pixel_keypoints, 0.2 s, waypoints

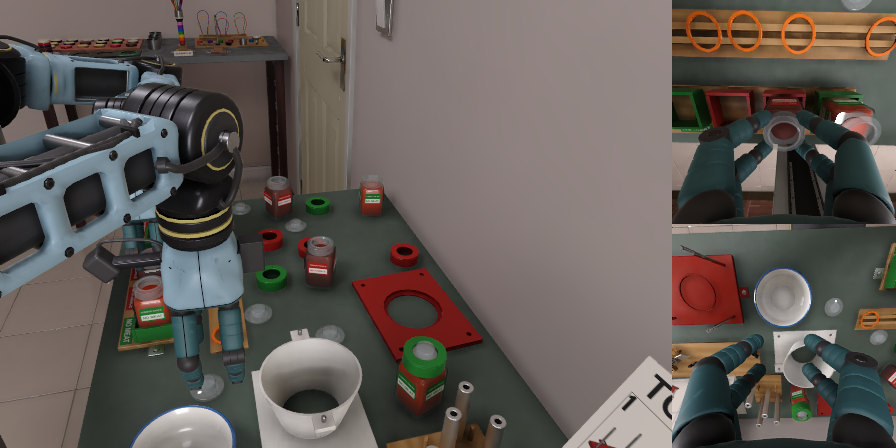R -117 122 477, -2 86 51, -23 -50 84, 41, tips 19 -29 131, 19 29 131, -19 29 131, -19 -29 131. L -297 49 793, -2 86 51, 26 50 -83, 24, tips 19 20 130, 19 -20 131, -19 -20 130, -19 20 131. Base. Camera 538, 2 -86 -51

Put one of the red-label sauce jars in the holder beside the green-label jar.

R364531500380721500378655500i500500500m500500500r500500500 L303431494315545491317521496t500503500i500497500m500497500r500503500 B500500500
